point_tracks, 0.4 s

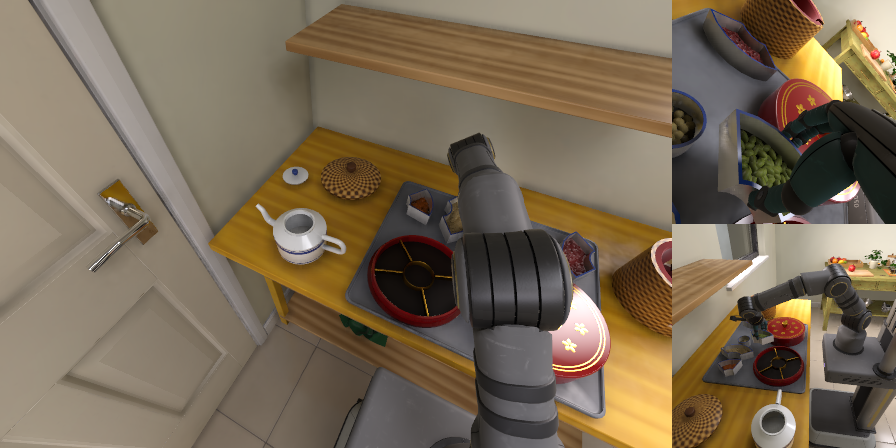R 330 37 646, 0 62 79, 80 47 -37, 53, tips 13 8 105, 18 73 105, 3 73 105. Base. Camera 1439, 0 -62 -78
0: (515.0, 203.0, 0.552)
1: (472.3, 232.1, 0.660)
2: (505.7, 248.8, 0.633)
3: (0.013, 0.008, 0.105)
4: (0.018, 0.073, 0.105)
5: (0.003, 0.073, 0.105)
base: (0.000, 0.000, 0.000)

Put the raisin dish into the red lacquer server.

0: (476.5, 241.5, 0.510)
1: (442.0, 266.8, 0.617)
2: (467.0, 285.4, 0.591)
3: (0.015, 0.042, 0.097)
4: (0.017, 0.048, 0.101)
5: (0.004, 0.061, 0.103)
